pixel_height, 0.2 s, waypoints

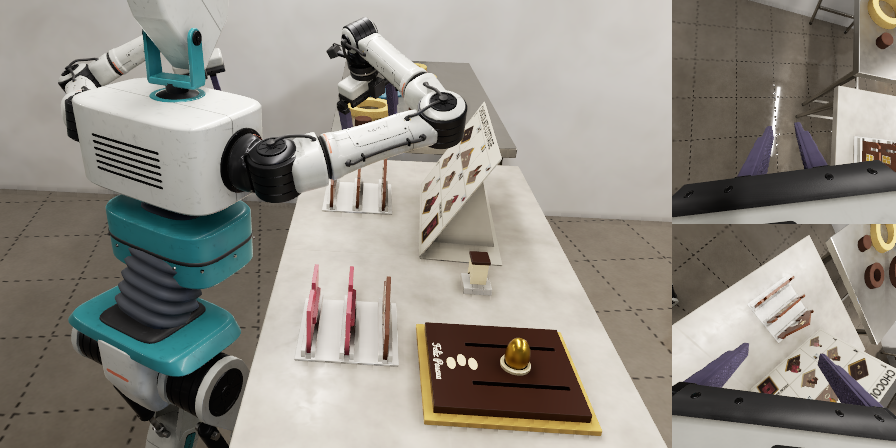R 100 481 1385, 17 92 36, 73 -37 58, 128. L -333 518 1642, 14 93 35, 96 -21 19, 40. Base. Camera 736, 1 47 88, 100 -2 0

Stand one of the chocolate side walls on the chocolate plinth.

R354137215506526517420 L212107218 B500500500
